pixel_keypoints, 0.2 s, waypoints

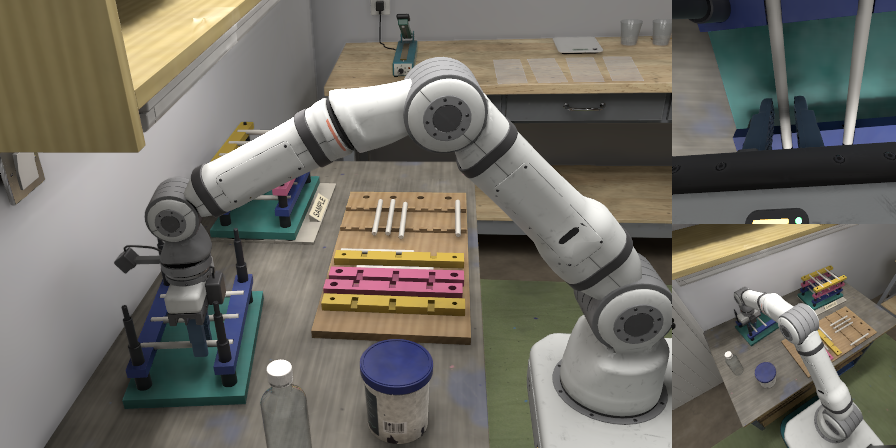R -199 176 1029, 6 87 49, 2 -49 87, 19. Base. Camera 706, -6 -87 -49

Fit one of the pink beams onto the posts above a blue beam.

R352569497363682497368657497 B500500500
